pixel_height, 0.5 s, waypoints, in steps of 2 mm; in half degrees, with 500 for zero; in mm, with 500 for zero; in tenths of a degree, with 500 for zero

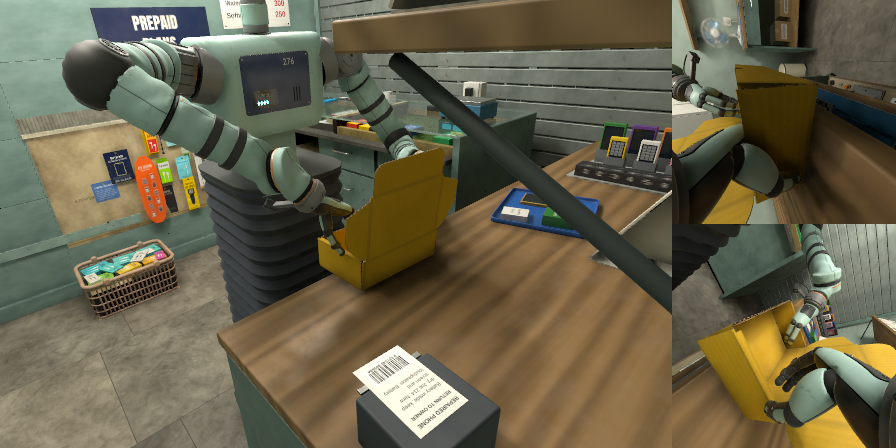R 1 369 674, 26 91 -31, 78 -1 63, 22, tips 13 22 104, 18 56 105, 3 58 105. L 168 429 793, 45 71 -55, 77 0 63, 6, tips 14 -30 104, 18 -48 105, 4 -48 105. Base. Camera 1311, -3 43 90, 100 6 0

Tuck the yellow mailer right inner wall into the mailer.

R351274442499500500504t499497501i500503501m500500501 L422242438499500499499t499501500i499499500m500502500 B500500500
